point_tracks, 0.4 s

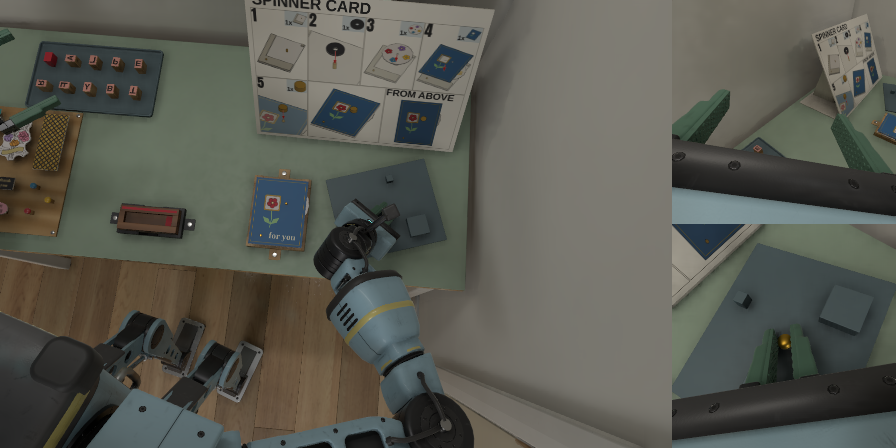R 103 -25 950, 46 -36 81, 75 64 -15, 15. L -489 -244 741, 77 -56 30, 55 83 11, 110. Base. Camera 946, 0 -21 -98
0: (360.8, 233.3, 0.853)
1: (378.9, 205.3, 0.953)
2: (392.2, 216.3, 0.948)
10: (-50.5, 105.4, 0.704)
11: (52.2, 104.2, 0.748)
12: (1.2, 33.4, 0.733)
base: (0.000, 0.000, 0.000)

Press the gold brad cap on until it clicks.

0: (360.3, 232.8, 0.849)
1: (381.5, 207.2, 0.948)
2: (389.0, 213.4, 0.945)
